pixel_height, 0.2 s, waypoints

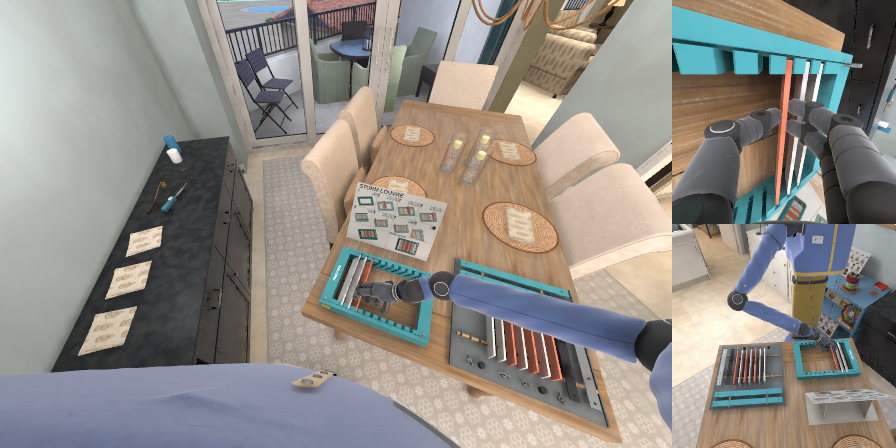R 103 924 397, -61 75 25, -71 -66 26, 4, tips 0 -14 176, 15 13 178, -15 13 178. Base. Camera 976, 0 76 65, 100 0 0

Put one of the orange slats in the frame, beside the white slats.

R361295053500500500505t500498500i500503500m500503500 B500500500
